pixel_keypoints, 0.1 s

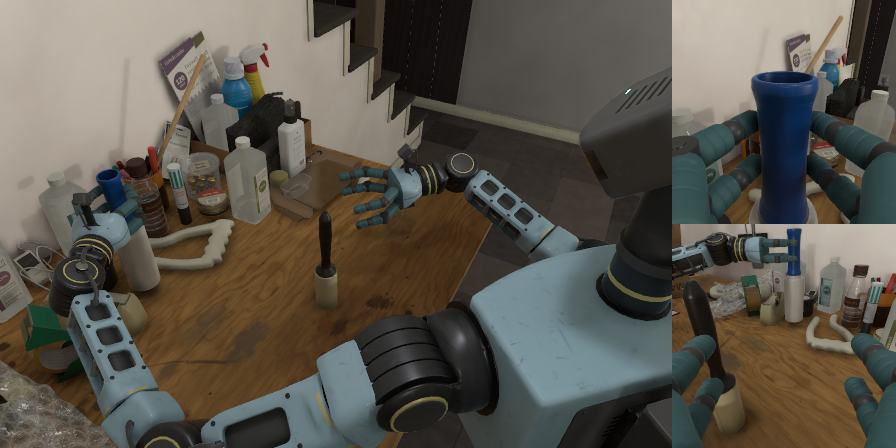R 35 -48 975, -96 26 -9, -23 -60 76, 96, tips 19 -57 131, 19 56 131, -19 56 131, -19 -57 131. L -392 -44 884, -9 -61 79, 100 -6 7, 30, tips 18 23 130, 19 -23 130, -19 -22 130, -19 23 130. Camera 1655, 0 -78 -63

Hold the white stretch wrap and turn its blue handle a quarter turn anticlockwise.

R574439500524489498509437502t500500500i500500500m500500500r500500500 L273514492313451489295450497t500490498i500516495m500516495r500485495
